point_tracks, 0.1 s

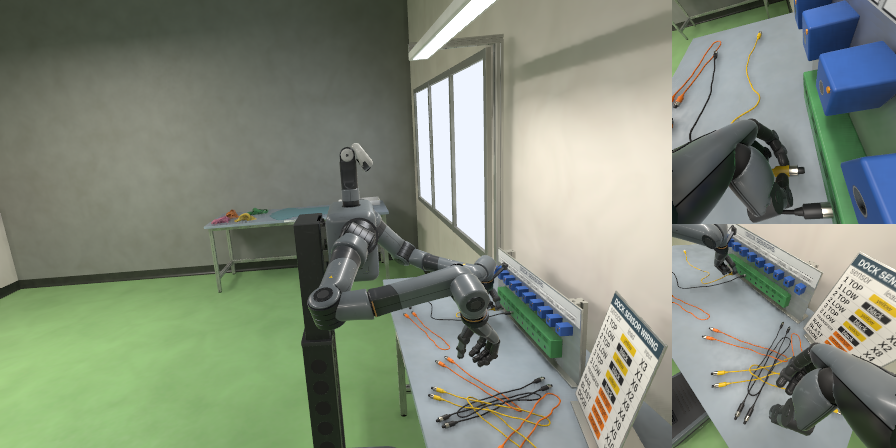R 351 345 1112, -29 88 38, 92 15 35, 24, tips 17 26 124, 25 67 125, 6 67 125, -14 67 121. L 669 361 1747, 45 88 -14, 24 -27 -93, 0, tips 15 -33 108, 25 -55 109, 6 -45 64, -14 -43 56. Base. Camera 849, -9 -97 -22
0: (486.8, 317.2, 1.066)
1: (460.5, 352.6, 1.104)
2: (474.0, 353.3, 1.120)
3: (0.017, 0.026, 0.124)
4: (0.025, 0.067, 0.125)
5: (0.006, 0.067, 0.125)
6: (-0.014, 0.067, 0.121)
10: (481.0, 283.6, 1.763)
11: (497.0, 309.4, 1.737)
12: (494.0, 309.8, 1.756)
13: (0.015, -0.033, 0.108)
14: (0.025, -0.055, 0.109)
15: (0.006, -0.045, 0.064)
16: (-0.014, -0.043, 0.056)
base: (0.000, 0.000, 0.000)

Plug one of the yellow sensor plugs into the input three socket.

0: (486.9, 317.2, 1.066)
1: (460.5, 352.6, 1.104)
2: (474.1, 353.3, 1.120)
6: (-0.015, 0.067, 0.121)
10: (482.2, 283.7, 1.763)
11: (498.3, 309.3, 1.738)
12: (495.3, 309.7, 1.757)
13: (0.018, -0.040, 0.105)
14: (0.024, -0.049, 0.105)
15: (0.006, -0.044, 0.064)
16: (-0.013, -0.043, 0.056)
